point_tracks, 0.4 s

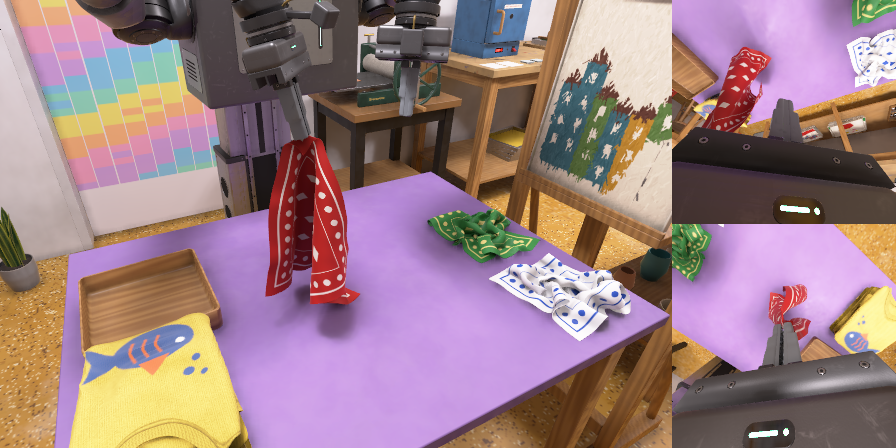R -51 -135 599, 25 85 45, -24 51 -83, 2. L 115 -188 686, -6 95 30, 97 13 -20, 0. Base. Camera 1335, 0 -85 -52
0: (272.4, 39.4, 0.545)
1: (301.7, 125.7, 0.608)
2: (296.9, 130.7, 0.590)
10: (414.1, 27.3, 0.651)
11: (411.6, 108.1, 0.684)
12: (399.3, 107.2, 0.688)
base: (0.000, 0.000, 0.000)

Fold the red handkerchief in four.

0: (274.3, 39.5, 0.546)
1: (303.7, 125.3, 0.610)
2: (298.1, 131.1, 0.589)
10: (415.2, 27.3, 0.652)
11: (412.6, 107.9, 0.686)
12: (400.2, 107.0, 0.690)
base: (0.000, 0.000, -0.078)
